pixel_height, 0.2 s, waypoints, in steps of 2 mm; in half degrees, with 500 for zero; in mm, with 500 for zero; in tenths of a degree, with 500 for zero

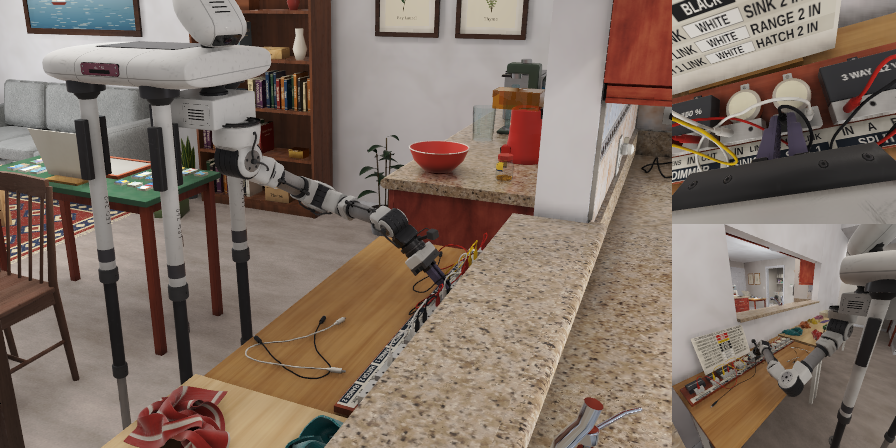R 295 782 1711, 63 71 -32, -45 0 -89, 11. Base. Camera 1564, 0 33 94, 100 1 0

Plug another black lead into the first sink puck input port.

R444283392500500500512
